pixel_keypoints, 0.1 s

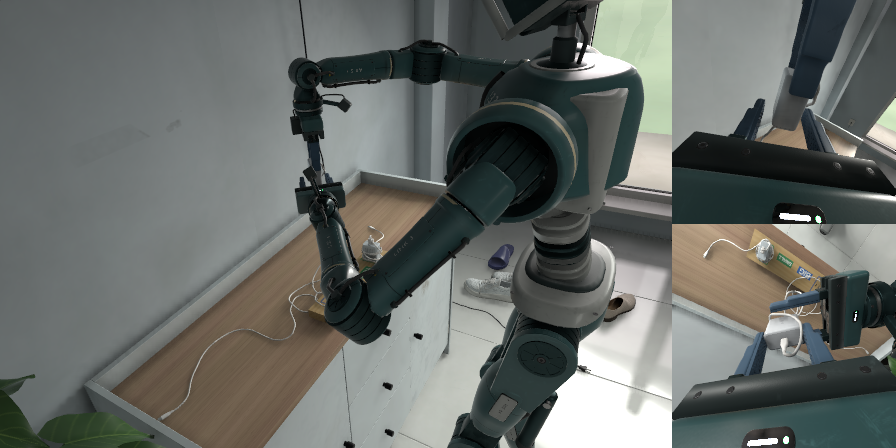R -52 -153 1161, 8 86 51, 17 49 -85, 50. L -52 -108 1191, -16 -50 85, 98 -15 10, 52. Base. Camera 809, -8 -86 -50

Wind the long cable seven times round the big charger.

R472333500476398496480411503 L485467499492430500464437500 B500500500
